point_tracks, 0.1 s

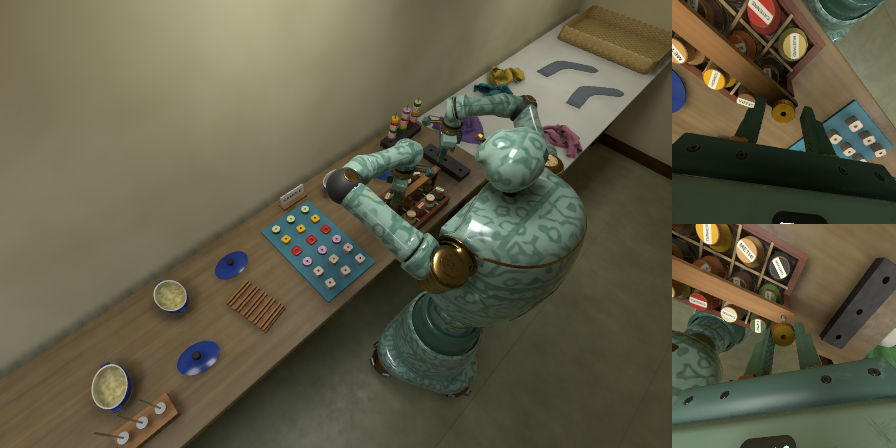R 384 -249 1287, -3 58 81, 15 -80 58, 26. L 211 -92 1223, -2 59 81, -28 77 -57, 44. Base. Camera 1958, 2 -58 -82
0: (448.8, 129.4, 1.189)
1: (439.5, 159.8, 1.273)
2: (439.2, 151.0, 1.300)
10: (401.6, 172.4, 1.126)
11: (393.7, 203.4, 1.205)
12: (397.1, 190.0, 1.241)
base: (0.000, 0.000, 0.000)

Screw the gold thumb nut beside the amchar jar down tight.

0: (448.0, 133.6, 1.202)
1: (438.8, 162.5, 1.289)
2: (438.5, 155.6, 1.310)
